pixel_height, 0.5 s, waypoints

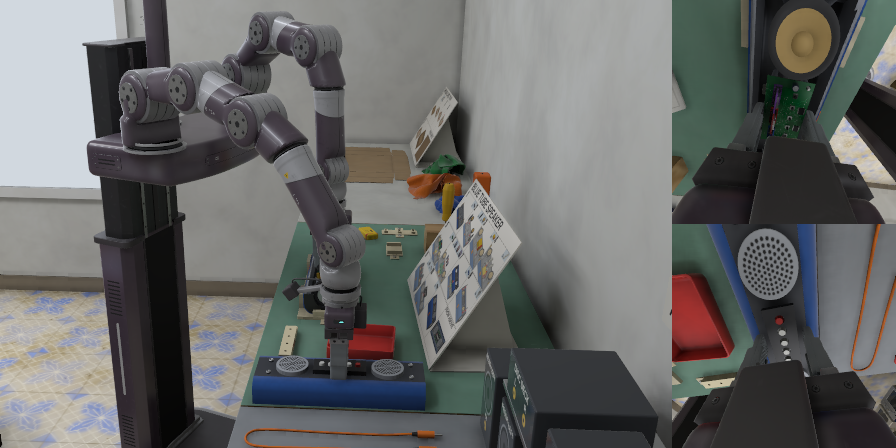R 13 641 1081, 0 100 1, -5 1 -100, 52. L -5 624 1517, 0 100 0, -100 0 5, 55. Base. Camera 697, 0 33 94, 100 -1 0

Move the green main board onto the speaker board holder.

R338328104 L333236130500500500490 B500500500
